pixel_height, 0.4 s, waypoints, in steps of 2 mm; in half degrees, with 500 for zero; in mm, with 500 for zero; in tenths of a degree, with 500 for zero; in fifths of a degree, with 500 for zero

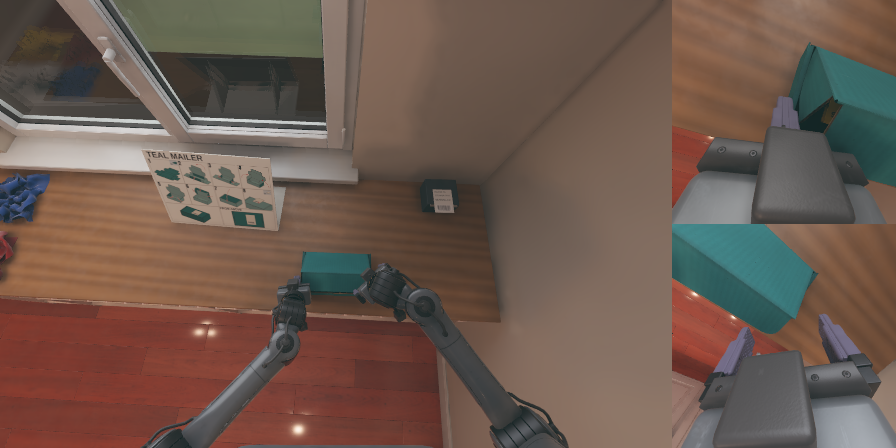R 102 825 140, -6 97 25, 71 -13 69, 94. L -129 925 157, -6 82 57, 99 0 10, 0. Base. Head 0 69. Camera 1746, 0 93 36, 100 0 0

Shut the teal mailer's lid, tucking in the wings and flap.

R362280463490446494500 L296280410499500501501 B500500500 E501500
